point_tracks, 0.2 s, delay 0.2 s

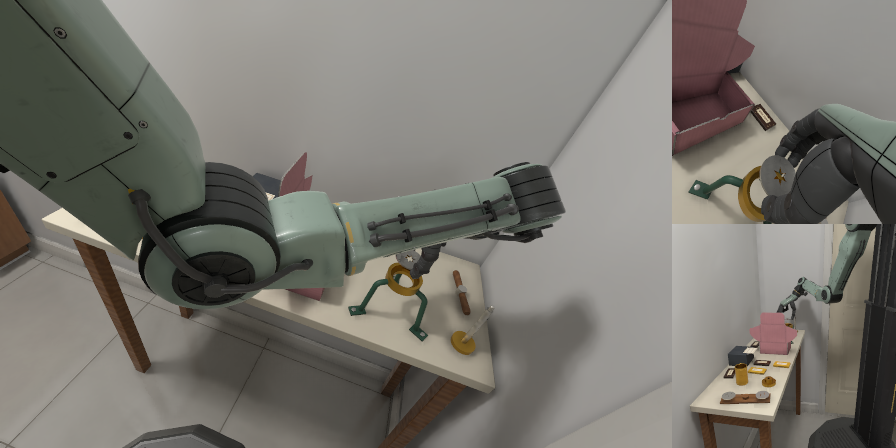R 148 64 595, -19 76 62, -8 -64 76, 50, tips 20 21 149, 31 91 150, 8 90 150, -14 51 67. Base. Camera 555, 18 -76 -62
0: (435.4, 207.2, 0.520)
1: (416.0, 269.5, 0.568)
2: (406.4, 243.3, 0.622)
3: (0.020, 0.021, 0.149)
4: (0.031, 0.091, 0.150)
5: (0.008, 0.090, 0.150)
6: (-0.014, 0.051, 0.067)
base: (0.000, 0.000, 0.000)

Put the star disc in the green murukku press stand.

0: (433.6, 217.5, 0.532)
1: (414.5, 275.1, 0.585)
2: (407.2, 254.3, 0.628)
3: (0.021, 0.031, 0.148)
4: (0.031, 0.085, 0.149)
5: (0.008, 0.085, 0.149)
6: (-0.014, 0.051, 0.068)
